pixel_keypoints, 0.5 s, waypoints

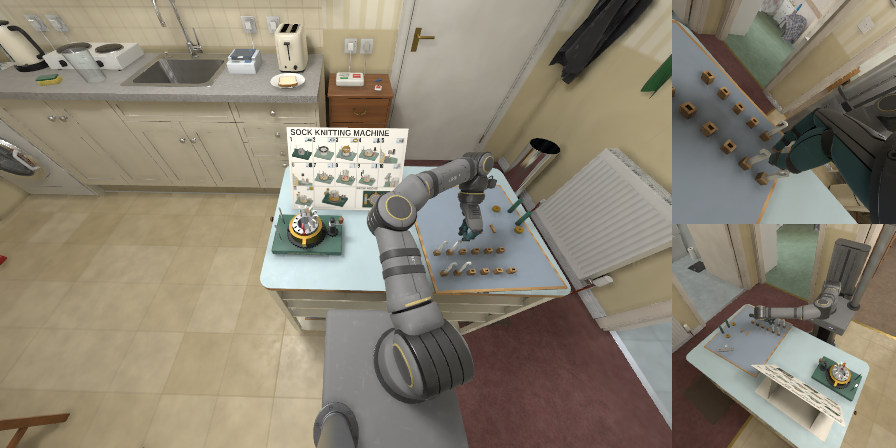R 390 36 688, -1 59 81, 5 81 -59, 1, tips 12 30 105, 13 49 106, 6 36 62. Base. Camera 697, 0 -58 -81

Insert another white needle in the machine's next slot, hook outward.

R646482507624512510627524503t500500500i500500500m500500499 B500500500
